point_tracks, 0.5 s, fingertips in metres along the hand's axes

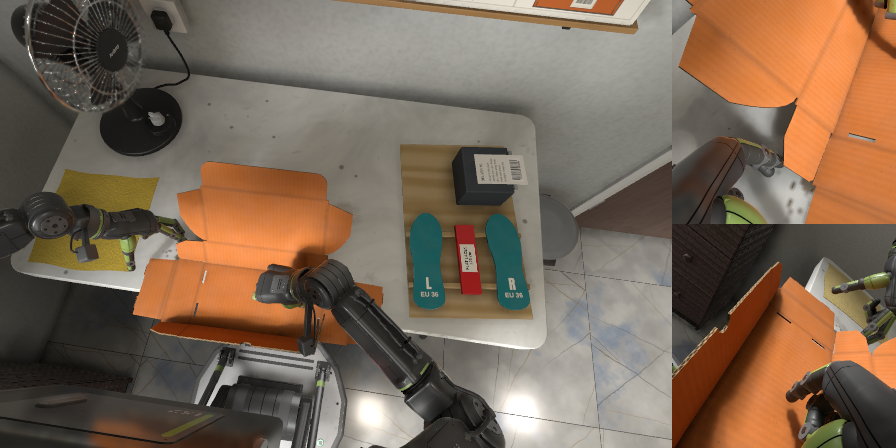R -120 163 776, -1 35 94, -99 -17 5, 60, tips 15 -4 124, 15 98 125, 6 43 75, -10 40 66, -21 39 60. L -400 61 804, 3 63 78, -75 53 -40, 96, tips 15 12 123, 24 -106 124, 7 -106 126, -10 -41 66, -21 -39 60. Base. Camera 809, 1 -35 -94
0: (270.6, 289.0, 0.663)
1: (297.4, 302.1, 0.774)
2: (261.0, 295.6, 0.778)
3 thumb: (0.015, -0.004, 0.124)
4 index: (0.015, 0.098, 0.125)
5 middle: (0.006, 0.043, 0.075)
6 ring: (-0.010, 0.040, 0.066)
7 little: (-0.021, 0.039, 0.060)
10: (130.7, 215.8, 0.711)
11: (130.6, 265.3, 0.781)
12: (179.9, 236.4, 0.827)
13 thumb: (0.015, 0.012, 0.123)
14 index: (0.024, -0.106, 0.124)
15 middle: (0.007, -0.106, 0.126)
16 ring: (-0.010, -0.041, 0.066)
17 little: (-0.021, -0.039, 0.060)
base: (0.000, 0.000, 0.000)

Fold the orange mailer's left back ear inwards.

0: (272.0, 290.4, 0.677)
1: (297.9, 303.1, 0.787)
2: (262.3, 296.7, 0.791)
6 ring: (-0.010, 0.040, 0.067)
10: (130.5, 216.0, 0.710)
11: (130.5, 265.3, 0.781)
12: (179.8, 236.5, 0.827)
13 thumb: (0.015, 0.013, 0.123)
14 index: (0.024, -0.105, 0.124)
17 little: (-0.021, -0.039, 0.059)
